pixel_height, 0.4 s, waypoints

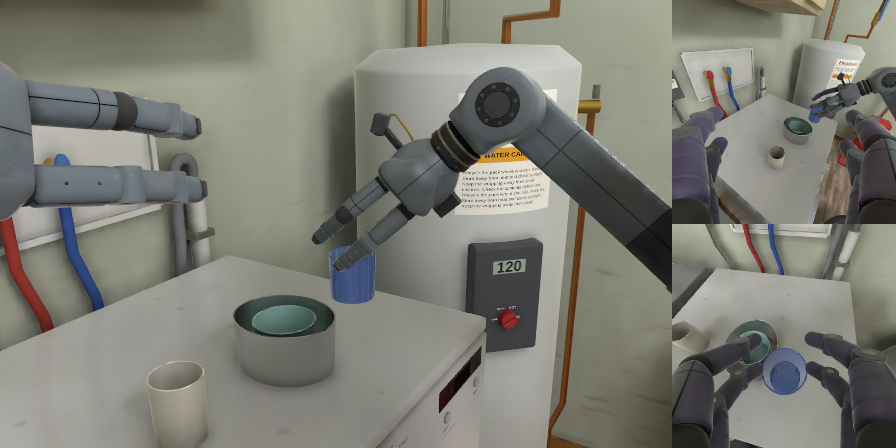R 5 248 736, -69 67 27, 37 1 93, 53, tips 22 -36 176, 22 36 176, -22 39 177, -22 -38 176. L -193 79 400, 10 30 95, 99 -9 -7, 151, tips 22 88 176, 22 -88 176, -22 -88 176, -22 88 176. Camera 405, -1 29 96, 100 3 0

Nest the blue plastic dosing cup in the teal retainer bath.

R293237170500498499501t500500500i500500500m500493498r500507499 L063170326
